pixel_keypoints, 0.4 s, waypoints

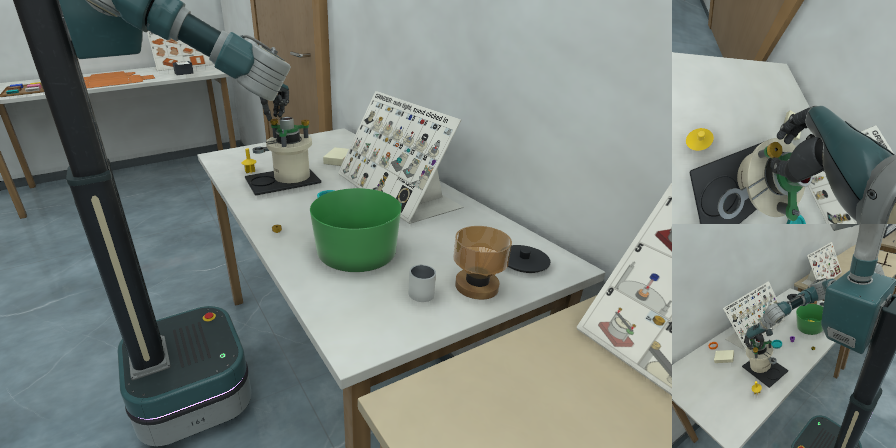R -203 -356 1452, 5 89 46, 47 -42 78, 30, tips 15 24 125, 24 69 125, 6 70 126, -10 41 64, -21 39 58. Base. Camera 1333, -4 -88 -48

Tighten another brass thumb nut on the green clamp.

R434278499438338501436334498t500500500i500500501r500500501l500500500 B500500501
